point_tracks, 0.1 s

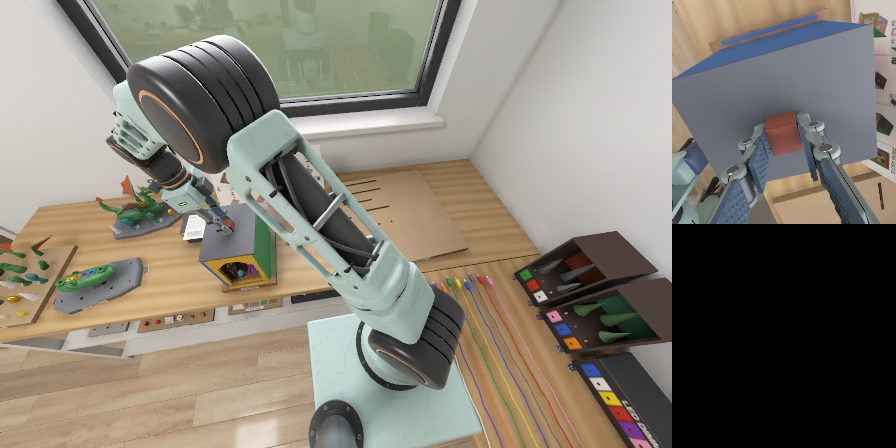R -327 -1 659, 19 54 82, -17 -80 57, 29. Base. Head -10 55. Camera 1569, 0 -57 -82
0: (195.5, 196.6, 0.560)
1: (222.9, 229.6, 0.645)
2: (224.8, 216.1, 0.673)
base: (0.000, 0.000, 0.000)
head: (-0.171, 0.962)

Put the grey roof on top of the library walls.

0: (196.8, 197.9, 0.565)
1: (224.1, 229.2, 0.651)
2: (225.6, 218.3, 0.674)
